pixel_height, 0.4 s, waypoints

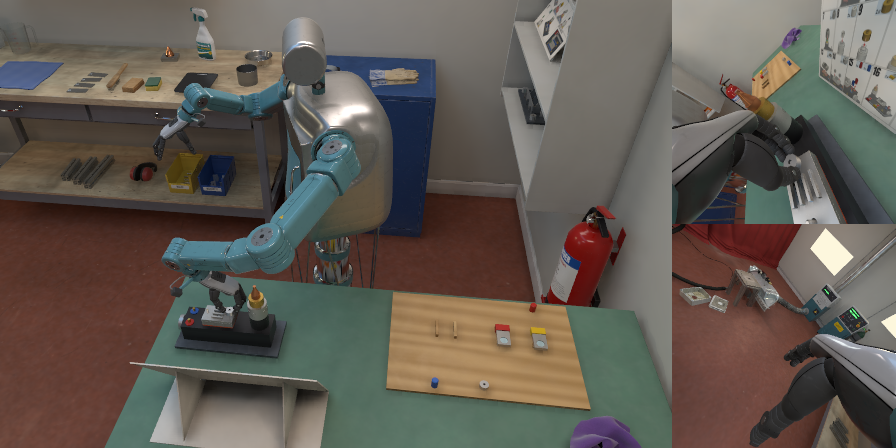R -567 1034 1642, 0 100 0, -97 0 -25, 96, tips 15 -12 123, 21 106 124, 4 106 125. L -312 1162 1044, 0 100 0, -100 0 -4, 18, tips 15 -29 125, 24 -62 125, 6 -62 126. Base. Camera 1283, -1 64 77, 100 1 0

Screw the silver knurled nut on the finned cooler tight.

R176153249 L228308121500432500508t501505500i500495500m500496500 B500500500
